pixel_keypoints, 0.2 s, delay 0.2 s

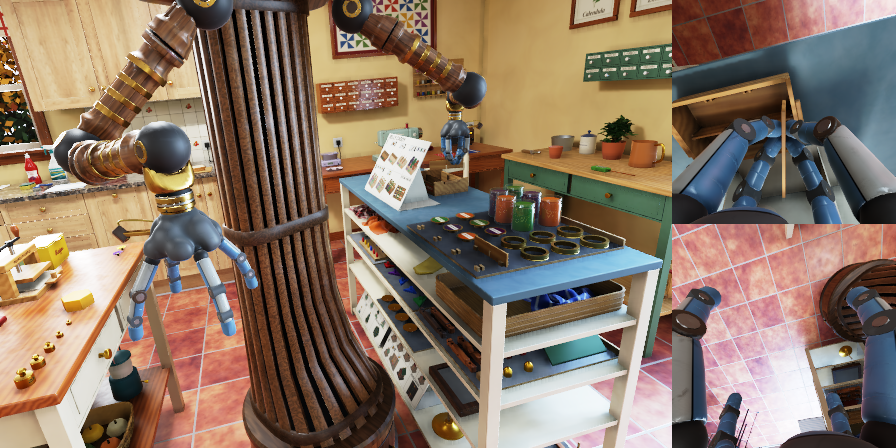R -249 145 720, 9 94 33, 73 -28 62, 195, tips 0 -110 179, 109 0 179, 0 109 179, -109 0 179. L 534 -286 1784, 8 94 32, 72 16 -67, 7, tips 0 13 178, 13 -1 179, 1 -14 178, -13 1 178. Base. Camera 505, -9 -94 -33

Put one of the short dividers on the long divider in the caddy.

R349525501302656501414584501m500500500 L607364560607402562605402556t501492496i488508493m497510494r508494496 B500500500
